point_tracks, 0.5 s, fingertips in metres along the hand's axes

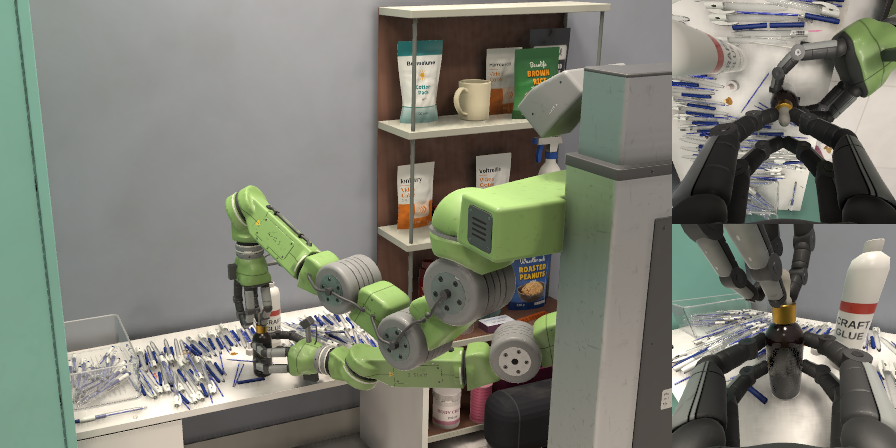R -157 273 1874, -84 -6 53, 53 -26 81, 34, tips 18 -24 146, 18 26 146, -18 26 146, -18 -24 145. L -179 207 1849, 1 96 30, 45 26 -86, 8, tips 19 11 146, 18 -13 146, -18 -6 146, -18 5 146. Camera 867, -1 -96 -29
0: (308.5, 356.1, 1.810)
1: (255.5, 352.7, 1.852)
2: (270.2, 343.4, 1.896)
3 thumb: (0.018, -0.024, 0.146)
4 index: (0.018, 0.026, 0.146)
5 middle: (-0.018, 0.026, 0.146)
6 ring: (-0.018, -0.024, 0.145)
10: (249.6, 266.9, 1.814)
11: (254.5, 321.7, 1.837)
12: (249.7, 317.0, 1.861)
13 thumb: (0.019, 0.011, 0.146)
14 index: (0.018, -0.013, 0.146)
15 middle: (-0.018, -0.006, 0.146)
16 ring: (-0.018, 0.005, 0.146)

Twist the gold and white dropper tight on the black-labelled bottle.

0: (308.4, 356.1, 1.810)
1: (257.4, 351.5, 1.858)
2: (268.1, 344.8, 1.890)
3 thumb: (0.018, 0.010, 0.129)
4 index: (0.018, -0.022, 0.119)
5 middle: (-0.018, -0.021, 0.119)
6 ring: (-0.018, 0.022, 0.119)
10: (250.9, 265.0, 1.833)
11: (250.2, 318.6, 1.859)
12: (256.0, 315.6, 1.875)
13 thumb: (0.018, -0.003, 0.140)
14 index: (0.018, 0.009, 0.136)
15 middle: (-0.018, 0.013, 0.135)
16 ring: (-0.018, -0.015, 0.135)
